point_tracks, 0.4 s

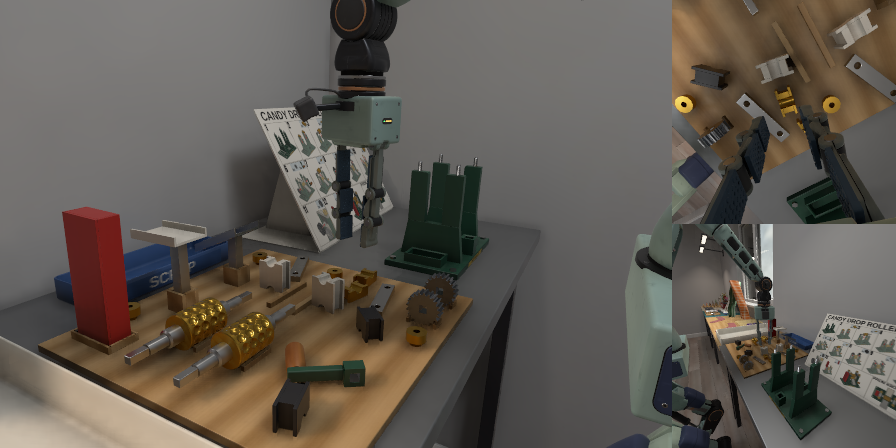R 29 5 680, -2 96 27, -68 -22 70, 37. Base. Camera 312, 3 -96 -28
0: (358.6, 141.9, 0.647)
1: (370.2, 231.1, 0.660)
2: (341.8, 222.2, 0.700)
base: (0.000, 0.000, 0.000)

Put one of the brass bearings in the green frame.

0: (356.2, 177.5, 0.658)
1: (367.2, 264.5, 0.672)
2: (338.1, 254.0, 0.710)
